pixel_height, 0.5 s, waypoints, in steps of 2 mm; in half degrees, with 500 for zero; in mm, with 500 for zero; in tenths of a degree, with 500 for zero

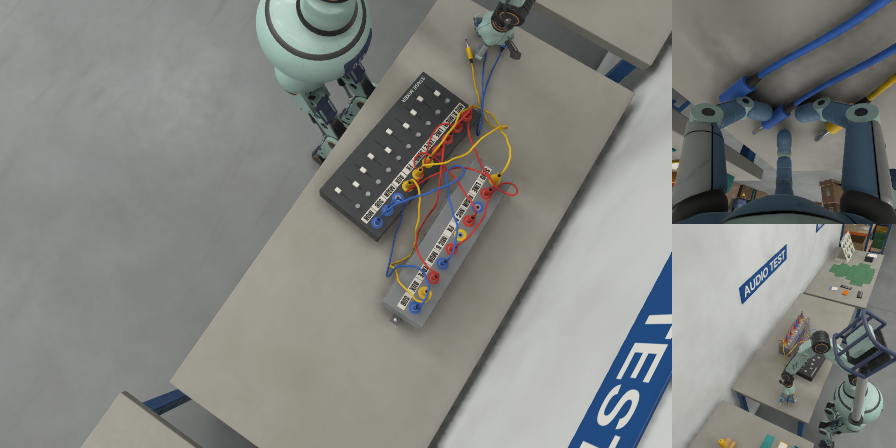R 426 1290 805, -1 98 22, -100 0 -5, 30, tips 0 -23 133, 19 11 131, -20 12 133. Base. Camera 2143, 0 98 21, 100 0 0

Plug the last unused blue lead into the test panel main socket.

R483041425500500500491t500505500i497498501m504497500 B500500500
